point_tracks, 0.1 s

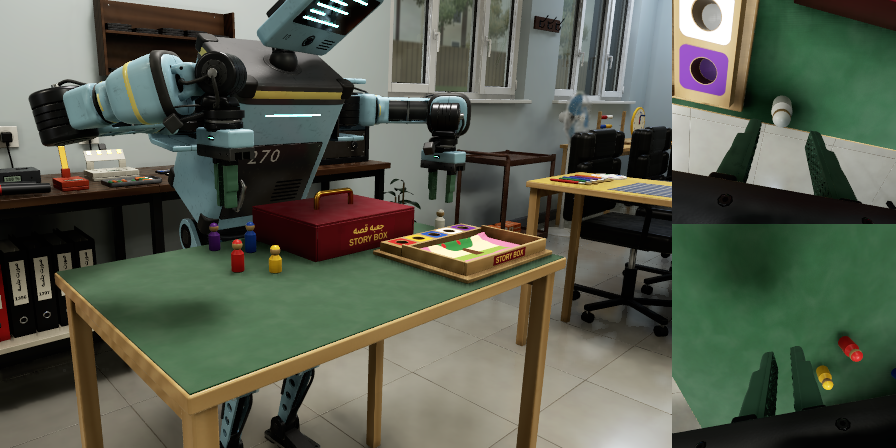R -187 -42 924, -1 97 24, -66 -18 73, 15. L 277 -73 1423, -1 97 23, -65 -18 74, 44. Base. Camera 343, 1 -97 -23
0: (222.9, 128.1, 0.896)
1: (231.2, 200.4, 0.912)
2: (220.9, 197.4, 0.937)
10: (442.2, 149.9, 1.396)
11: (430.2, 193.8, 1.447)
12: (449.4, 197.2, 1.400)
base: (0.000, 0.000, 0.000)

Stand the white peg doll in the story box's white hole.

0: (223.1, 128.1, 0.896)
1: (231.4, 200.4, 0.912)
2: (221.0, 197.4, 0.937)
10: (441.9, 155.7, 1.400)
11: (429.9, 199.3, 1.450)
12: (449.1, 202.9, 1.403)
